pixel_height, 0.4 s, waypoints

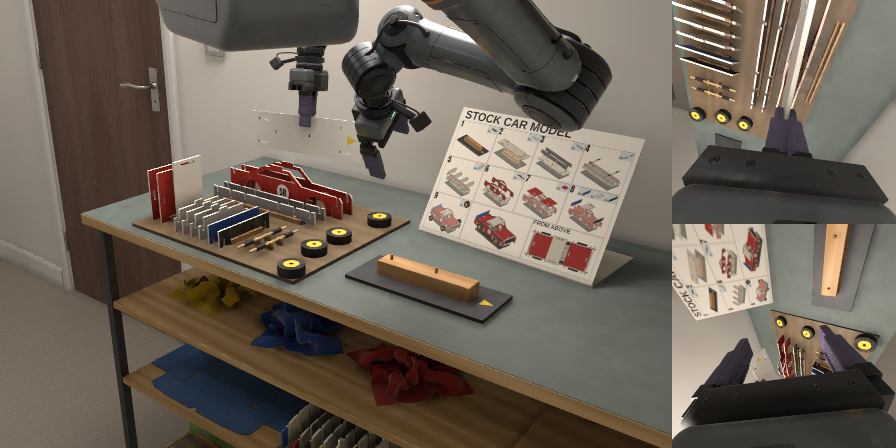R 97 342 1243, 22 77 60, -44 62 -65, 94. L -69 389 1659, -6 99 -15, 54 15 83, 4. Base. Camera 610, 0 37 93, 100 0 0

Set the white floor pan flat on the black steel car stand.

R342154264491459489500 L308133229464479513496 B500500500
